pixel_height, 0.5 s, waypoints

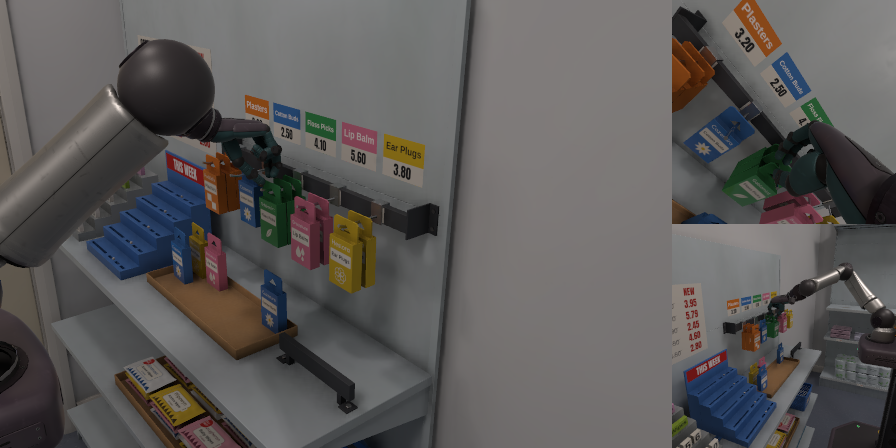R -125 345 1086, 44 90 3, 66 -35 67, 11, tips 14 34 124, 23 60 125, 7 60 125, -10 40 66, -21 39 60. Base. Camera 642, 0 37 93, 100 -1 0

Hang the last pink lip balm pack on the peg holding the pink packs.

R216180284519494516505t500498500i500503500m500502500r500500500l500500500
